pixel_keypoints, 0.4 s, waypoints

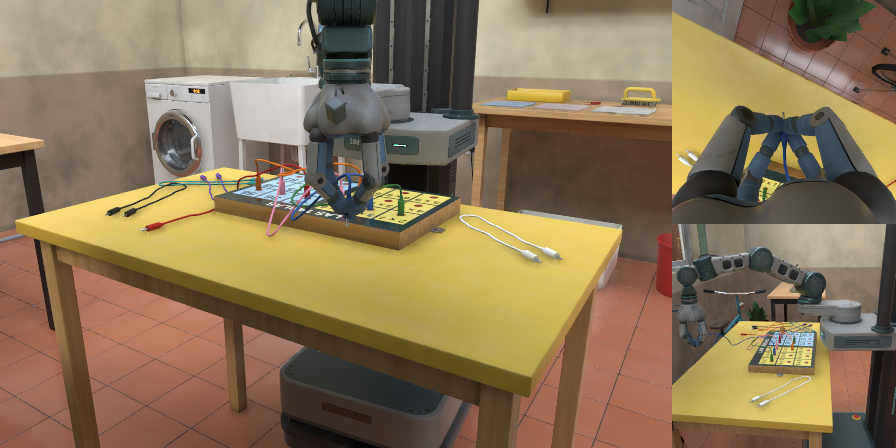R 15 -27 774, 1 95 30, -59 -24 77, 11, tips 0 -12 153, 9 0 152, 0 18 156, -17 0 156. Base. Camera 349, -1 -95 -31

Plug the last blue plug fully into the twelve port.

R510282482515423488506419478t500502498i494500497m500485492r514500492 B501500500
